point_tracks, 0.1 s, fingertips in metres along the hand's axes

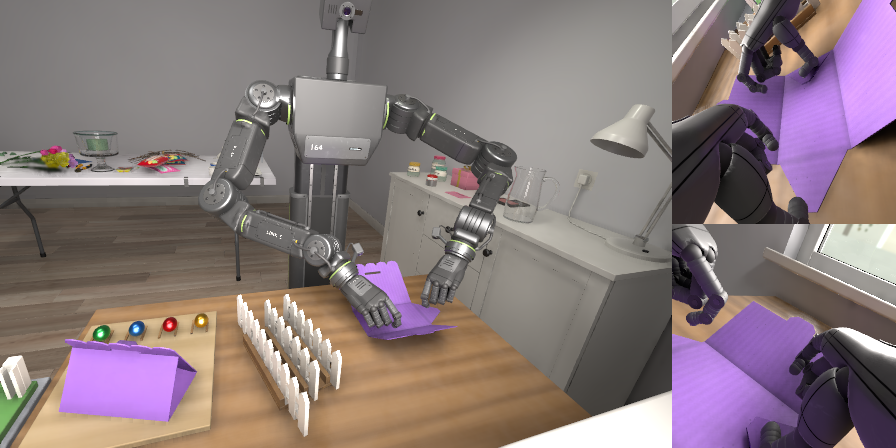R 102 205 647, 39 87 29, 55 3 -84, 32, tips 13 9 91, 13 69 92, 5 37 62, -8 34 55, -18 33 50. L 218 179 706, -9 94 33, 69 -18 70, 31, tips 13 -9 92, 13 -69 91, 5 -37 62, -9 -33 56, -18 -33 50. Base. Camera 424, 7 -93 -35
0: (363.3, 274.5, 0.612)
1: (376.3, 318.9, 0.669)
2: (393.4, 326.3, 0.626)
3 thumb: (0.013, 0.009, 0.091)
4 index: (0.013, 0.069, 0.092)
5 middle: (0.005, 0.037, 0.062)
6 ring: (-0.008, 0.034, 0.055)
7 little: (-0.018, 0.033, 0.050)
10: (442.7, 254.1, 0.666)
11: (437.1, 298.5, 0.724)
12: (426.5, 306.7, 0.688)
13 thumb: (0.013, -0.009, 0.092)
14 index: (0.013, -0.069, 0.091)
15 middle: (0.005, -0.037, 0.062)
16 ring: (-0.009, -0.033, 0.056)
17 little: (-0.018, -0.033, 0.050)
base: (0.000, 0.000, 0.000)

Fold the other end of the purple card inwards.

0: (363.1, 276.1, 0.614)
1: (376.1, 320.4, 0.671)
2: (393.5, 327.9, 0.627)
3 thumb: (0.012, 0.007, 0.091)
6 ring: (-0.008, 0.033, 0.055)
10: (448.3, 259.6, 0.670)
11: (441.1, 304.3, 0.725)
12: (431.5, 312.4, 0.687)
13 thumb: (0.013, -0.010, 0.090)
15 middle: (0.005, -0.036, 0.063)
16 ring: (-0.008, -0.034, 0.055)
17 little: (-0.017, -0.033, 0.051)
